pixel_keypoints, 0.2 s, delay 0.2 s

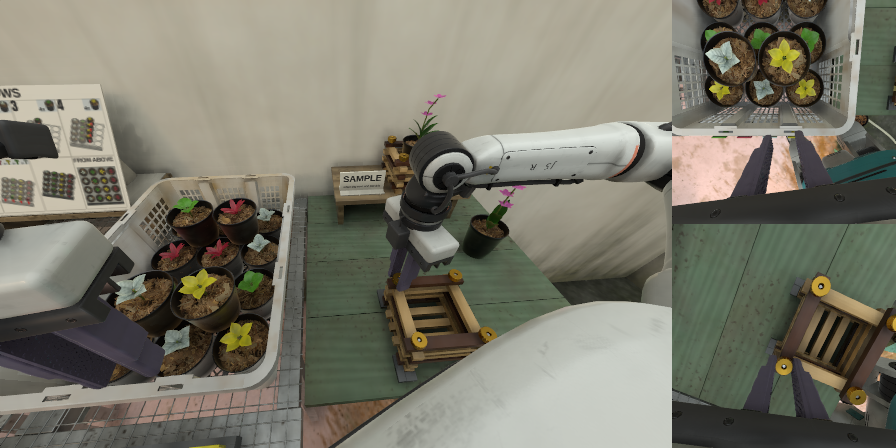R 129 111 459, 0 73 69, 33 65 -68, 24. L -211 141 224, -1 73 68, 97 -15 17, 35. Base. Camera 1305, 0 -73 -68

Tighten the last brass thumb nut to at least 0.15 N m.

R575520498555564506569596490 L171624498 B500500500
